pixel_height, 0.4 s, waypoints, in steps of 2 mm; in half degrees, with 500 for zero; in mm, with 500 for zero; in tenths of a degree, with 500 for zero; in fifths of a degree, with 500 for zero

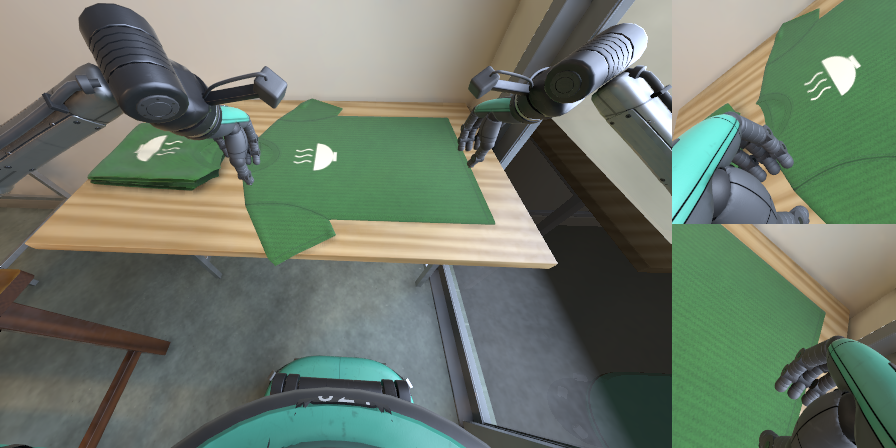R 277 300 396, 0 100 -1, 5 1 100, 38, tips 15 21 124, 21 73 125, 4 75 125, -12 75 122, -28 77 109. L -157 270 318, 0 100 0, 7 0 -100, 38, tips 15 -21 124, 21 -73 125, 4 -75 125, -12 -75 122, -27 -77 109. Base. Head 3 46. Camera 1261, -1 81 58, 100 1 0

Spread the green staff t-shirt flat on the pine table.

R485202423500500500501t500498500i500501501m500499500r500500500l500500500 L295226424500478500502t500502500i500499500m500501500r500500500l500500500 B500500500
